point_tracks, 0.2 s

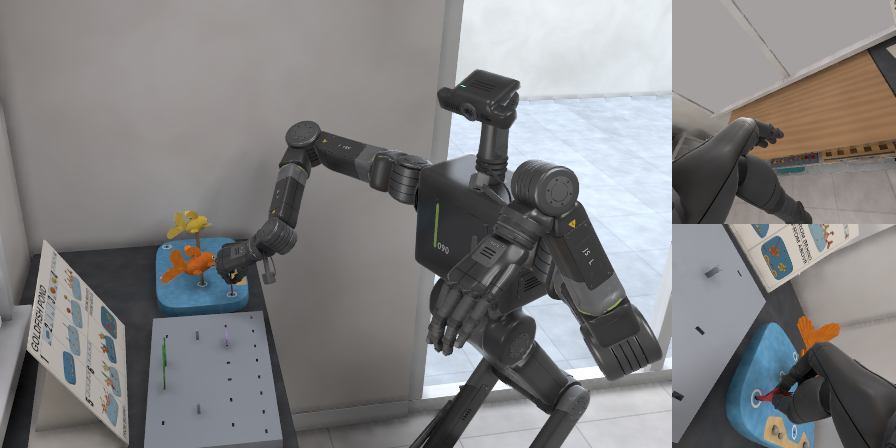R -269 143 1906, -15 55 82, -99 -5 -15, 0, tips 15 38 124, 17 50 125, 6 44 64, -10 42 57, -21 41 52. L 184 143 1061, -3 89 46, 81 -25 53, 96, tips 15 12 123, 21 -106 124, 4 -106 125, -13 -107 122, -28 -104 102. Base. Camera 1089, 3 -89 -46
0: (231.3, 254.8, 1.807)
1: (233.4, 279.3, 1.907)
2: (225.5, 279.0, 1.904)
3: (0.015, 0.038, 0.124)
4: (0.017, 0.050, 0.125)
5: (0.006, 0.044, 0.064)
6: (-0.010, 0.042, 0.057)
7: (-0.021, 0.041, 0.052)
10: (474.3, 250.0, 1.006)
11: (493.1, 311.0, 1.092)
12: (434.3, 337.2, 1.030)
13: (0.015, 0.012, 0.123)
14: (0.021, -0.106, 0.124)
15: (0.004, -0.106, 0.125)
16: (-0.013, -0.107, 0.122)
17: (-0.028, -0.104, 0.102)
base: (0.000, 0.000, 0.000)

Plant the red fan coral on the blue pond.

0: (231.6, 256.5, 1.809)
1: (233.7, 280.9, 1.909)
2: (225.8, 280.6, 1.906)
3: (0.017, 0.047, 0.121)
4: (0.017, 0.048, 0.124)
5: (0.006, 0.044, 0.065)
10: (474.4, 249.9, 1.006)
11: (493.2, 310.9, 1.092)
12: (434.3, 337.1, 1.030)
